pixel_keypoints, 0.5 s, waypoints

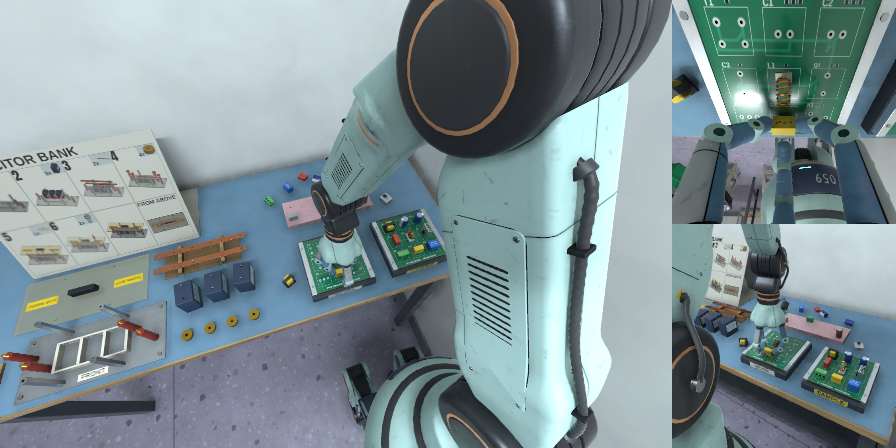R 14 118 675, 5 67 74, 98 12 -17, 28, tips 0 -23 146, 19 12 146, -18 10 145. Base. Camera 1490, 0 -54 -84

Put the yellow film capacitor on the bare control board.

R503526504496569502512572504t500502499i498496498m500500500
